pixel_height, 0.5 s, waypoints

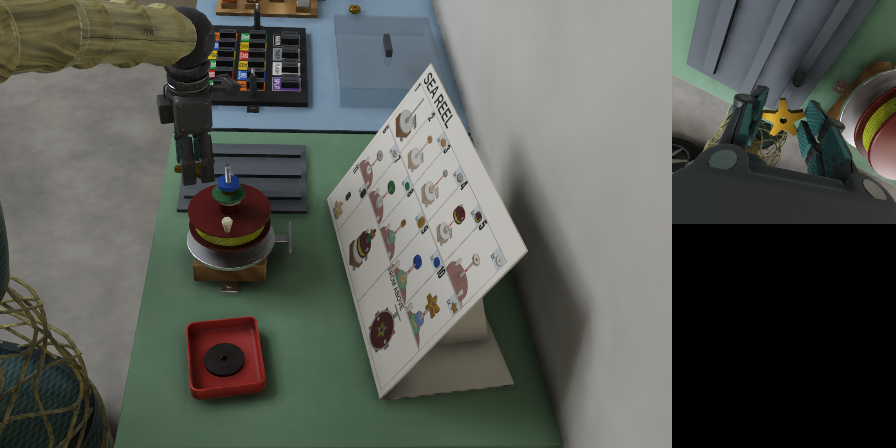R -188 801 1031, 0 100 0, 30 0 -96, 49. Camera 881, 4 67 74, 100 -6 0

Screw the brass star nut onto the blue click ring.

R194122169500379501490
